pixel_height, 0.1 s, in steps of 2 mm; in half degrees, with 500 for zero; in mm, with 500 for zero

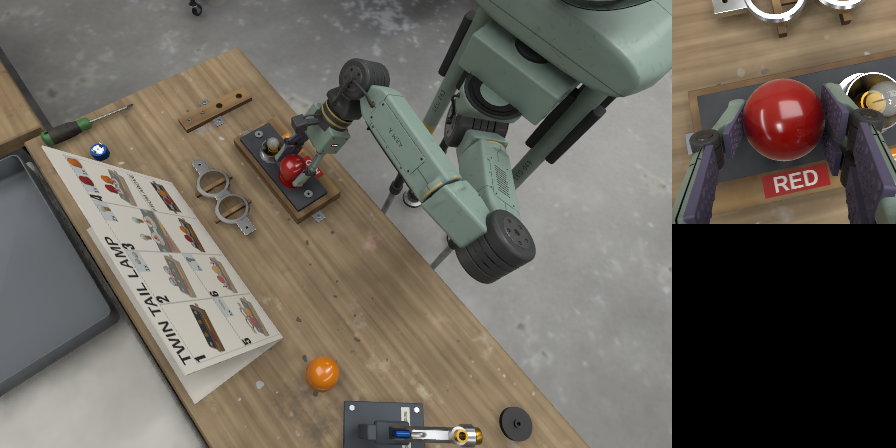R -1 777 488, -48 85 -24, -44 0 90, 55. Camera 1714, 10 90 42, 99 -11 0

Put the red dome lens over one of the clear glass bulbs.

R293167467500500500489
